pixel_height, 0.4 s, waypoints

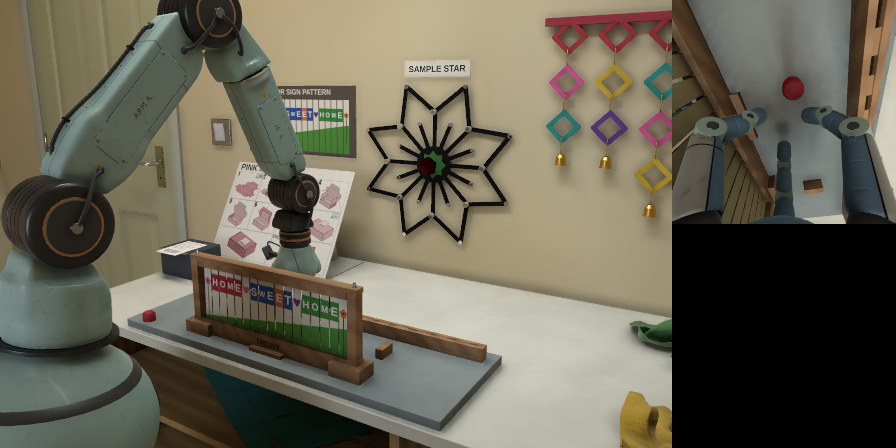R -81 462 1118, 0 100 0, 97 0 22, 46, tips 0 -31 147, 27 16 146, -27 16 146. Base. Camera 522, 0 24 97, 100 2 0

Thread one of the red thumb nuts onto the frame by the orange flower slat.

R293309070500456500499t500500500i500500501m500500501 B500500500
